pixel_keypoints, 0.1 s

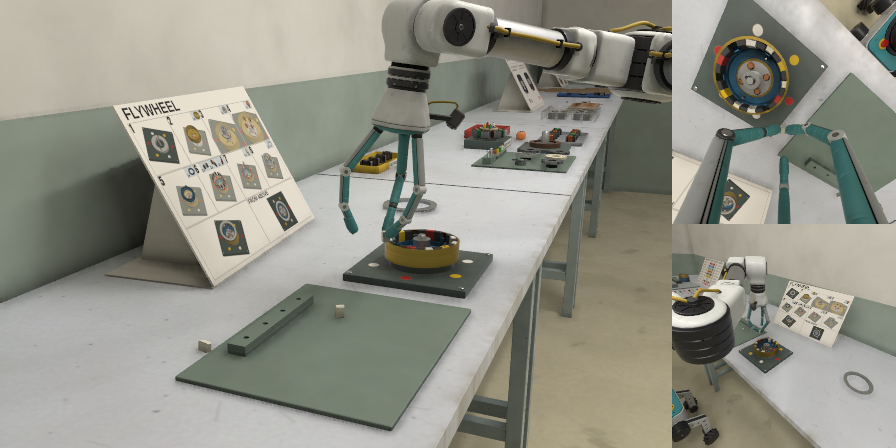R 72 7 1018, -13 96 23, -31 19 -93, 32, tips 0 -12 200, 8 4 200, -40 23 199. Base. Camera 356, 0 -96 -26

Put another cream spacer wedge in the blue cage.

R573379542564490538556498544t500500499i499499500m500500500 B500500500
